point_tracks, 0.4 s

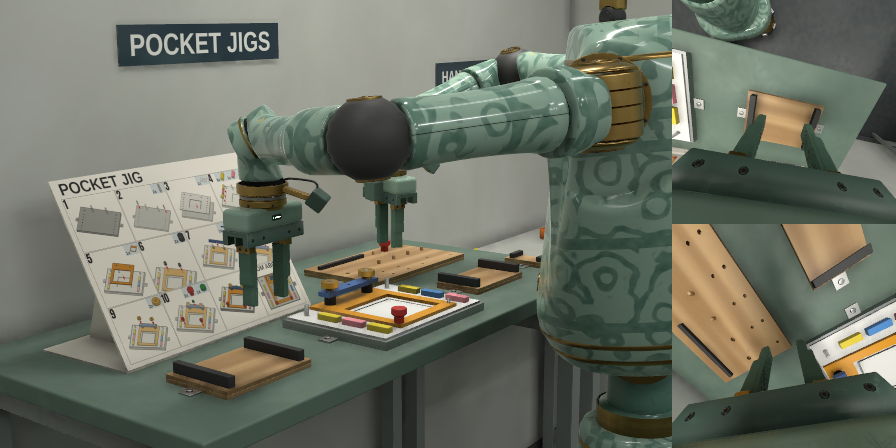R 100 27 1913, 1 98 20, 53 17 -83, 35. L -95 93 1399, 2 98 19, -63 16 -76, 50. Base. Camera 479, -2 -98 -19
0: (388.4, 174.0, 1.888)
1: (380.2, 235.0, 1.936)
2: (397.0, 240.3, 1.890)
10: (262.0, 204.5, 1.376)
11: (247.1, 296.8, 1.372)
12: (282.2, 286.0, 1.425)
base: (0.000, 0.000, 0.000)

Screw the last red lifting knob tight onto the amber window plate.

0: (386.2, 167.0, 1.989)
1: (373.8, 226.2, 2.027)
2: (398.5, 229.0, 1.999)
10: (262.0, 204.6, 1.376)
11: (247.1, 296.8, 1.372)
12: (282.1, 286.1, 1.425)
